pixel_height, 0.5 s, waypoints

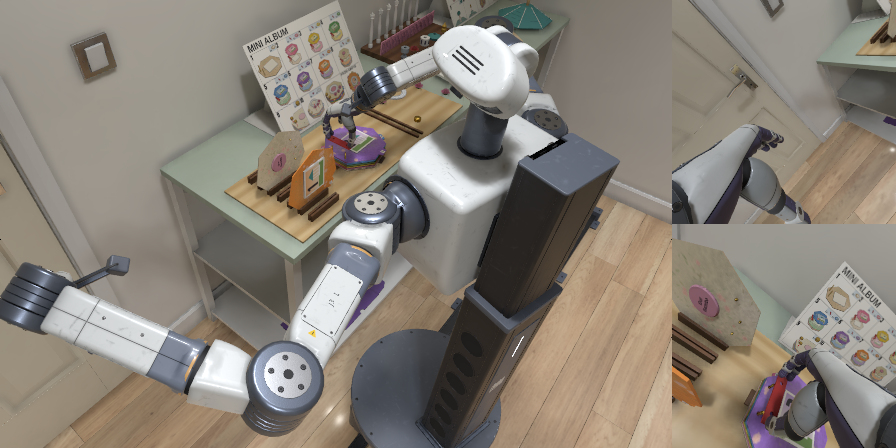R 22 826 1120, 1 100 0, -77 0 64, 57, tips 14 10 125, 24 81 126, 7 84 125, -10 42 56, -22 41 51. L -410 703 447, 0 100 0, 58 0 -81, 96, tips 15 12 123, 21 -106 124, 4 -106 125, -13 -107 122, -28 -104 102. Base. Camera 925, 1 72 69, 100 -1 0

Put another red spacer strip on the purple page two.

R338139092499499501485t501514499i500493500m500494499r500500500l501499501 L079319223 B500500500
